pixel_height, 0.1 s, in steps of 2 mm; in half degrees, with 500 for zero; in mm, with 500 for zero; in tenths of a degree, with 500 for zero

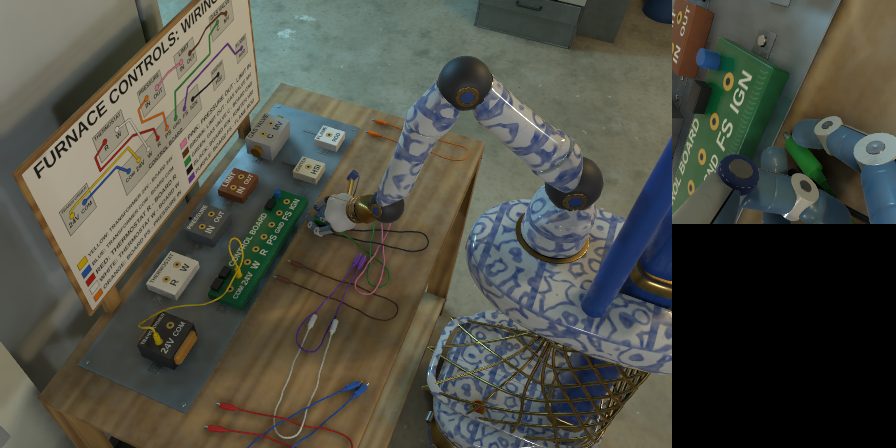R -45 1212 1018, -64 64 42, 54 76 -35, 21, tips 0 29 102, 14 8 146, -11 -1 144. Base. Camera 2071, 1 77 63, 100 -1 0

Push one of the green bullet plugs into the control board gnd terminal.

R317219427500500500509t500500500i500500500m494523505 B500500500
